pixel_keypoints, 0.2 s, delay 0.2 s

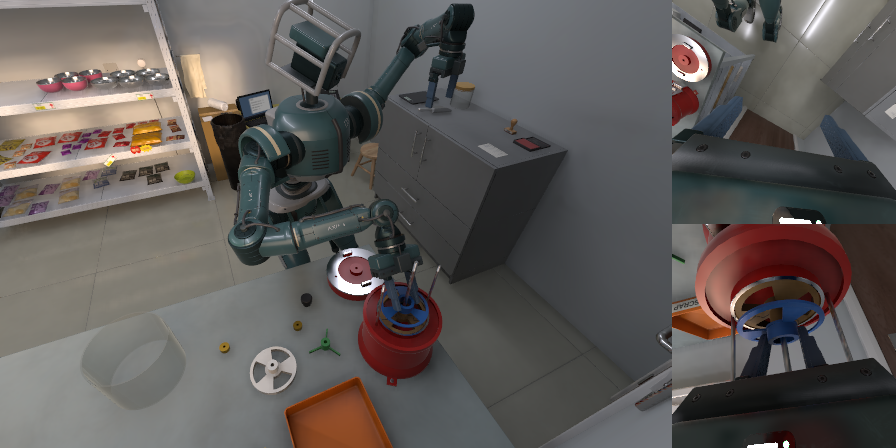R 159 176 705, 26 96 4, 91 -26 31, 39. L 320 -388 954, -2 75 66, 70 -47 54, 110. Base. Camera 775, 1 -75 -66

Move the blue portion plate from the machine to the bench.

R561488401566577402586567400 L612247500 B500500500
